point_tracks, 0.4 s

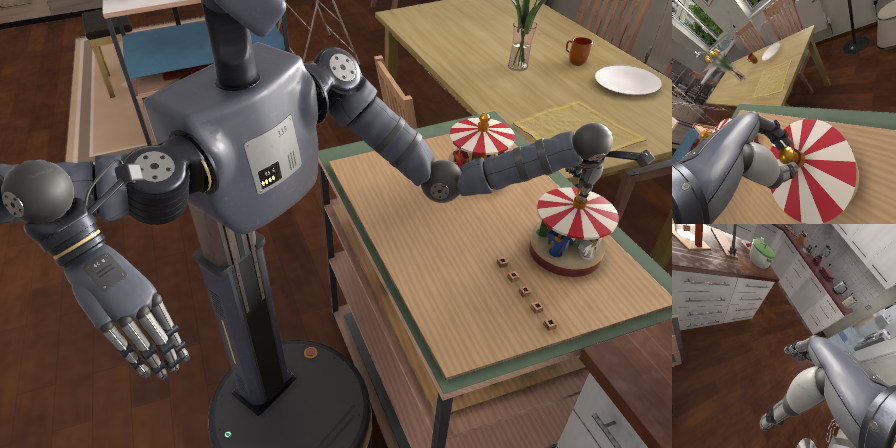R -241 142 720, 5 74 67, 76 40 -51, 96, tips 15 -12 123, 21 106 124, 4 106 125, -13 107 122, -28 104 102. L 575 -77 1283, 5 75 66, -44 61 -66, 26, tips 16 -26 124, 24 -67 125, 6 -68 125, -10 -42 57, -22 -41 52. Base. Camera 1903, -5 -74 -67
0: (120.8, 268.6, 0.640)
1: (124.1, 310.5, 0.749)
2: (177.1, 355.4, 0.691)
3: (0.015, -0.012, 0.123)
4: (0.021, 0.106, 0.124)
5: (0.004, 0.106, 0.125)
6: (-0.013, 0.107, 0.122)
7: (-0.028, 0.104, 0.102)
10: (596.6, 146.5, 1.203)
11: (581.7, 195.7, 1.268)
12: (584.7, 184.3, 1.298)
13: (0.016, -0.026, 0.124)
14: (0.024, -0.067, 0.125)
15: (0.006, -0.068, 0.125)
16: (-0.010, -0.042, 0.057)
17: (-0.022, -0.041, 0.052)
base: (0.000, 0.000, 0.000)

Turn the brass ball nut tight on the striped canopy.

0: (121.0, 268.2, 0.640)
1: (124.3, 310.1, 0.750)
2: (177.2, 355.0, 0.691)
10: (597.2, 146.4, 1.201)
11: (589.0, 195.9, 1.264)
12: (578.1, 183.3, 1.299)
13: (0.015, -0.025, 0.124)
16: (-0.010, -0.041, 0.063)
17: (-0.021, -0.039, 0.058)
